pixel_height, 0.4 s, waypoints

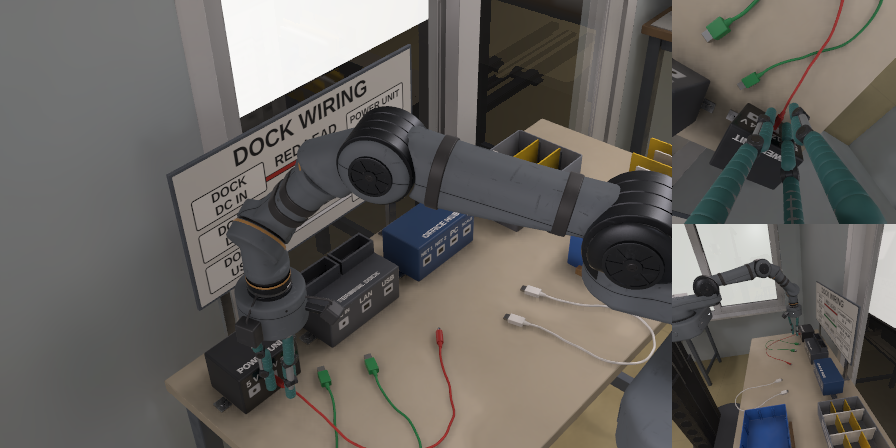R -149 985 882, -1 100 0, 52 1 -86, 25. Base. Camera 1039, -4 61 79, 100 7 0

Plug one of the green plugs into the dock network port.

R309360076500525500525 B500499500
